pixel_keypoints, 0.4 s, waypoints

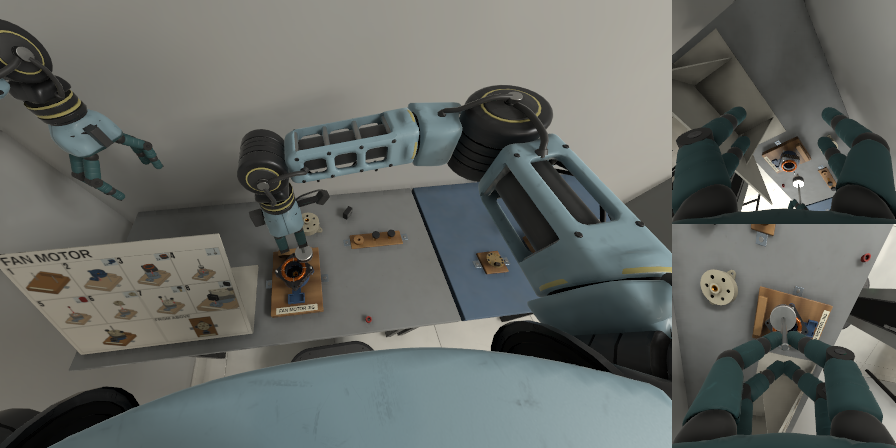R -99 34 497, 0 54 84, 36 78 -50, 2, tips 18 -8 131, 19 10 131, -19 5 130, -19 -6 130. L -429 -102 471, 0 54 84, 41 -77 49, 78, tips 19 47 131, 19 -47 131, -19 -47 131, -19 48 131. Base. Head -8 57. Camera 1452, 0 -54 -84

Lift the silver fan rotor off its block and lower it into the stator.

R424492485439533484440541491t500514493i500477488m500481489r500518490 L241348500316404503274453497t500500500i500500500m500500500r500500500
